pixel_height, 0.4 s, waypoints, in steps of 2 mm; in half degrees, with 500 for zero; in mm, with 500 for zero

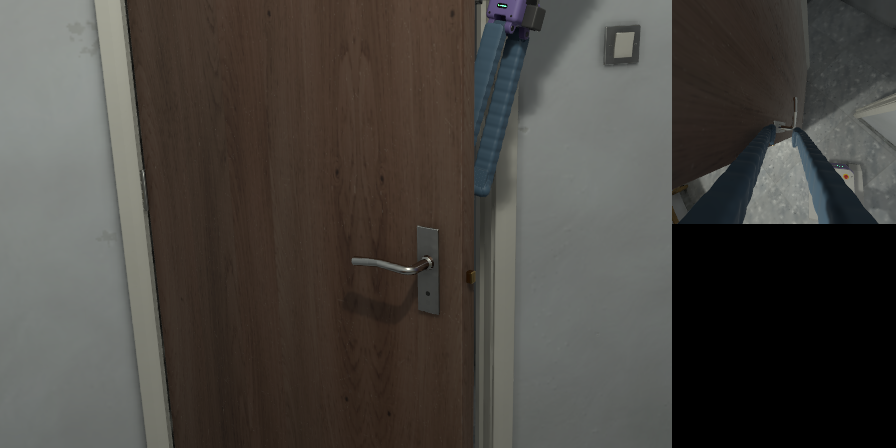R 207 360 1430, -27 96 -11, 61 26 75, 43. Camera 1501, -1 29 96, 100 4 0

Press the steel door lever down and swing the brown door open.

R439192570497515503501
